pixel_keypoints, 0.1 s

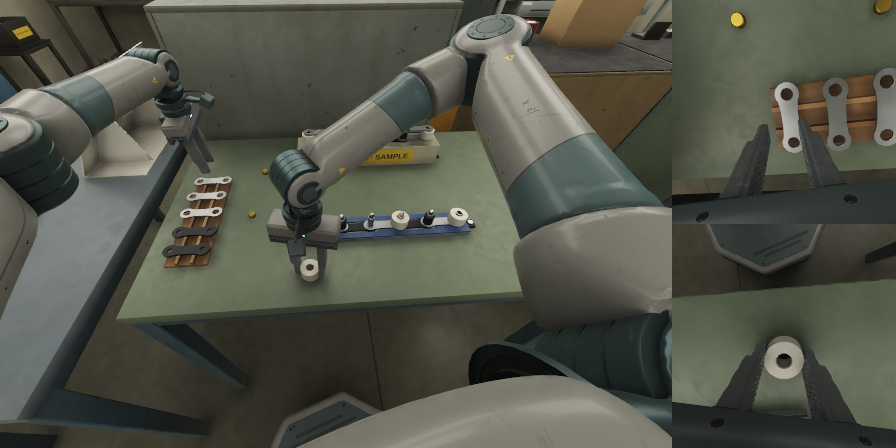R -58 102 589, 0 66 75, -99 -12 10, 43. L -373 -174 747, -1 56 83, 7 83 -56, 35. Camera 533, 0 -66 -75

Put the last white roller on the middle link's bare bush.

R472492450488550458464546457 L351355499
